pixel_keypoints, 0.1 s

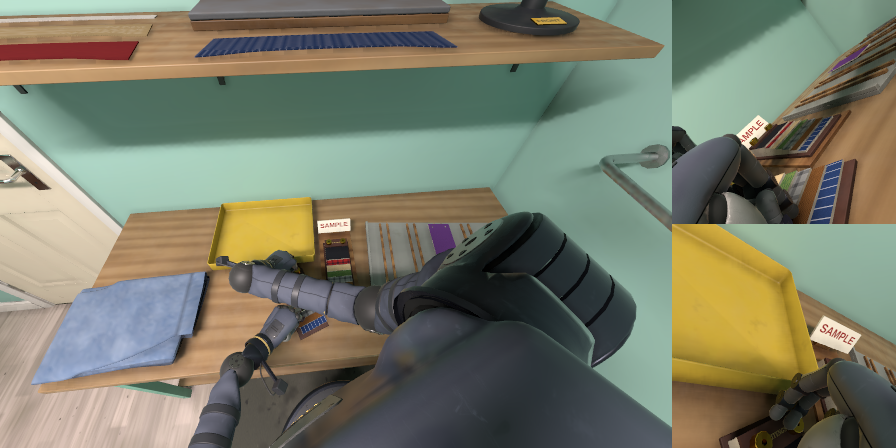R -168 156 812, 8 59 80, 41 -75 52, 27, tips 16 26 125, 24 68 126, 7 68 126, -10 40 66, -21 39 59. L -105 285 761, 29 20 94, -49 87 -3, 0, tips 21 -44 80, 17 -50 125, 6 -44 74, -10 -40 66, -22 -38 60. Base. Head -42 52. Camera 796, 0 -62 -79

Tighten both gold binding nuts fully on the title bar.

R442540508450576509454560505t500500500i500500500m500500500r500500500l500500500 L446651511462645509466636510t500500500i498492501m500500500r500501501l500500500 B500500500
